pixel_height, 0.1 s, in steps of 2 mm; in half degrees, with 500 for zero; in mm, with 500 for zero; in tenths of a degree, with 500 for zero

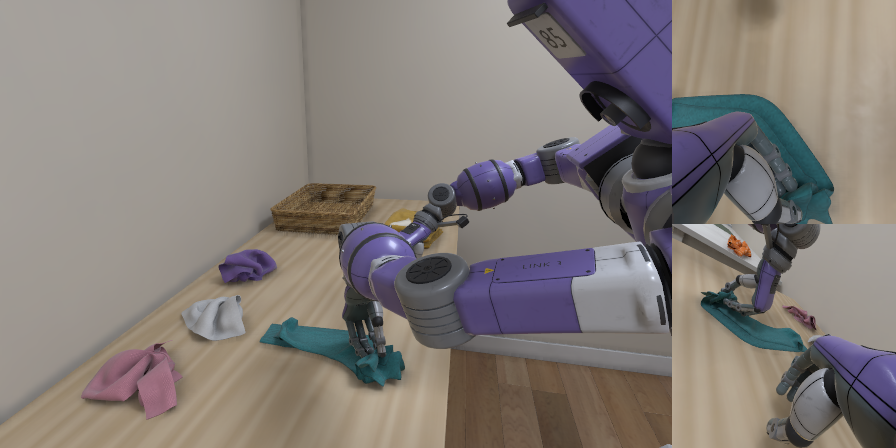R 149 465 1008, -18 98 -11, -83 -21 -52, 28, tips 15 25 124, 21 68 125, 4 69 125, -12 69 122. L 66 500 747, 23 77 -60, 28 -64 -72, 11, tips 12 -17 125, 20 -41 121, 4 -44 122, -12 -47 122. Base. Camera 1333, -1 30 95, 100 3 0

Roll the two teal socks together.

Rt500500500i500500500m500500500r500500500 L375349416502500501499t499500500i501501500m500499500r500499500 B500500500
